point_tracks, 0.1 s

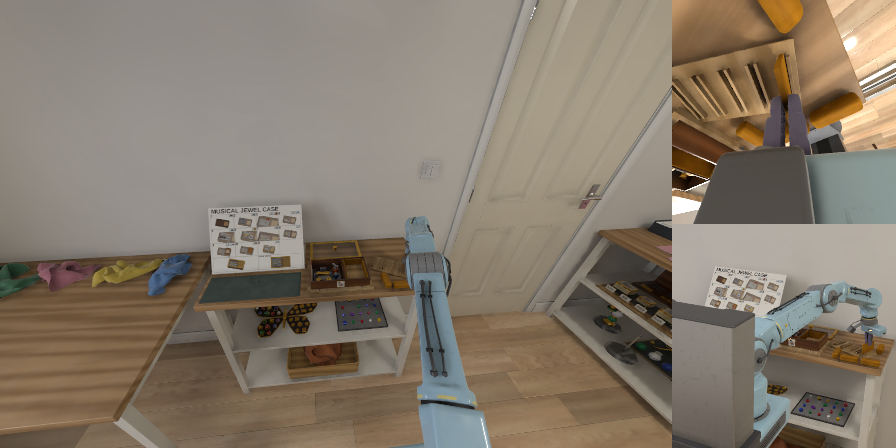R 333 163 1009, 5 78 63, 94 18 -30, 5. Base. Camera 1534, 0 -85 -52
0: (413.4, 239.8, 0.933)
1: (406.0, 258.6, 1.013)
2: (411.7, 259.8, 1.005)
base: (0.000, 0.000, 0.000)

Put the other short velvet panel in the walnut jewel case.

0: (412.0, 234.3, 0.915)
1: (405.1, 254.4, 0.991)
2: (409.8, 255.1, 0.987)
